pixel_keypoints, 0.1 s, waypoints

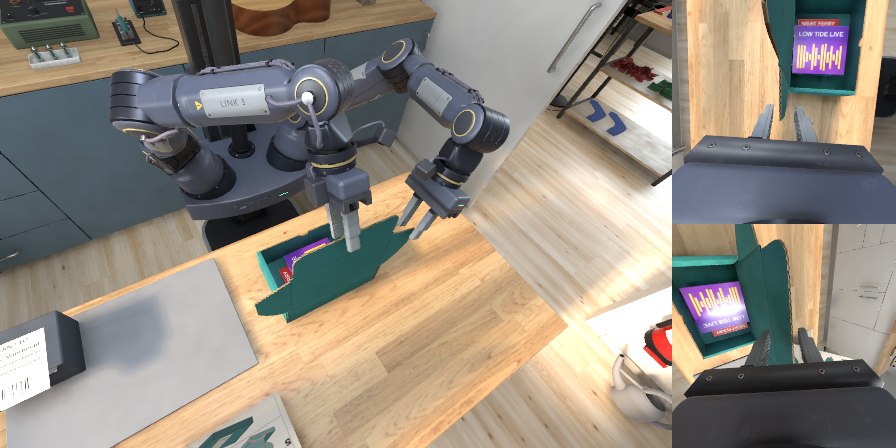R 15 20 506, 14 85 51, 49 39 -78, 40. L 152 7 637, -38 73 57, -49 -68 55, 30. Base. Camera 714, 10 -56 -82

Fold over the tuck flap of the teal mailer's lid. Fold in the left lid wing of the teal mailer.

R483391551492489515498496578 L601428511565492499572504523 B500500500
